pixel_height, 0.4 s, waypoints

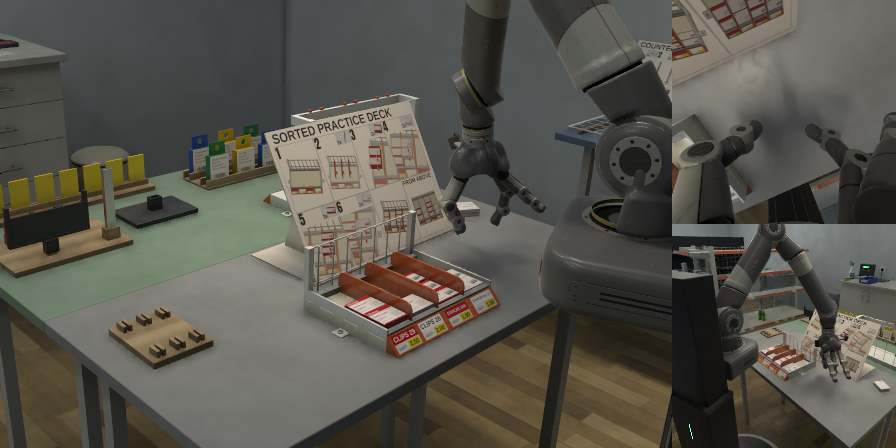R 305 596 1525, 11 99 10, 93 -14 33, 57, tips 0 -41 175, 30 125 157, 0 39 178, -30 123 158. Base. Camera 680, 1 37 93, 100 -3 0

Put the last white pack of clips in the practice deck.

R476205084501442507501t500500500i500500500m500500500r500502499 B500500500
